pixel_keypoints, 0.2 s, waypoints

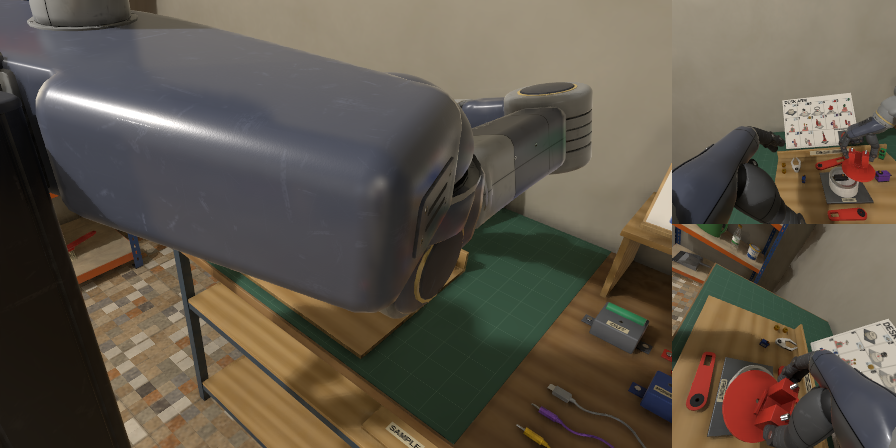R -17 -45 985, -2 84 54, -36 -51 78, 52, tips 15 12 125, 24 79 125, 7 79 125, -10 43 56, -22 42 51. L -326 -182 863, 59 66 46, -39 73 -55, 96, tips 15 12 123, 24 -105 124, 7 -106 126, -10 -40 66, -21 -39 60. Base. Camera 657, 3 -84 -55

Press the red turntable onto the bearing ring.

R486370519494462528478445509t502530494i499485498m499485496r500499500l500500500 L255257500t500500500i500500500m500500500r500500500l500500500 B500500500
